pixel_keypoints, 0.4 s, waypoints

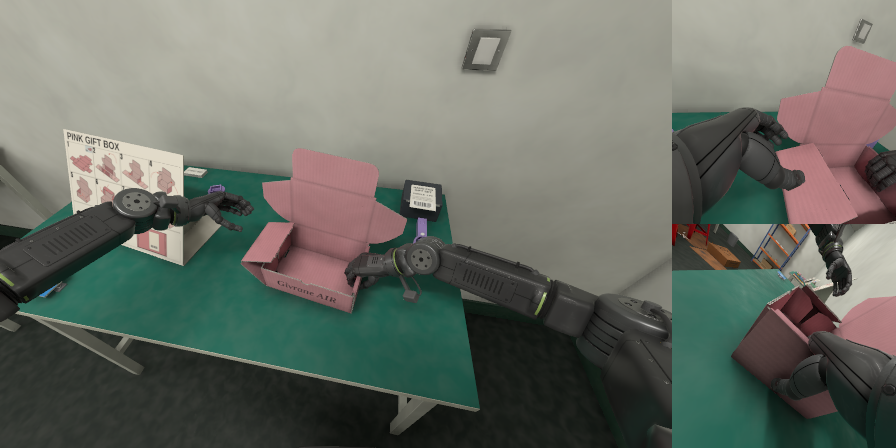R 56 152 659, -19 64 74, -94 -34 5, 10, tips 13 31 104, 16 53 105, 3 54 106, -10 55 102, -23 59 93. L -218 -14 618, 79 50 36, -18 75 -64, 47, tips 13 -10 105, 18 -71 105, 3 -69 105, -10 -70 102, -23 -70 92. Base. Camera 603, 0 -70 -71

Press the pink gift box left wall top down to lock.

R534557520524597516517593515t501514495i500500500m500500500r500500500l500500500 L361440613404485601412460588t500497500i500502500m500501500r500502500l500500500 B500500500
